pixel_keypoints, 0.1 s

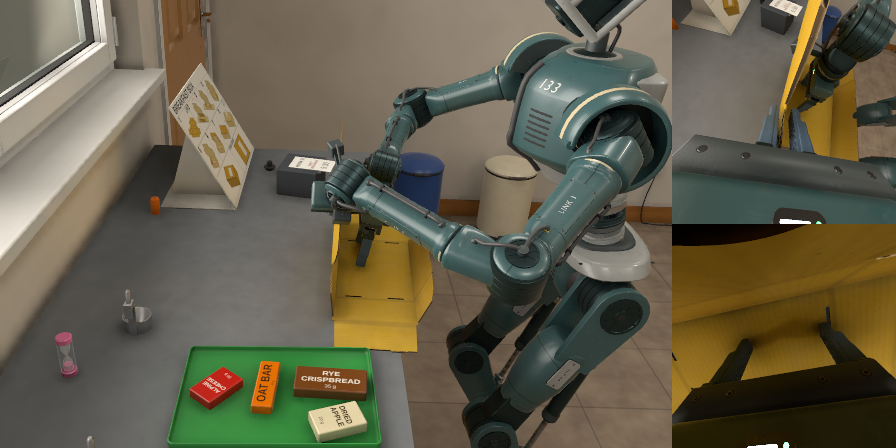R 57 57 1499, -22 86 46, 3 -47 88, 94. L 5 -27 1280, -8 19 98, 100 6 7, 15. Base. Camera 761, 4 -88 -46

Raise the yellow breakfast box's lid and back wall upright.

R537471502525560502525520505 L504440511508472507493471508 B500500500
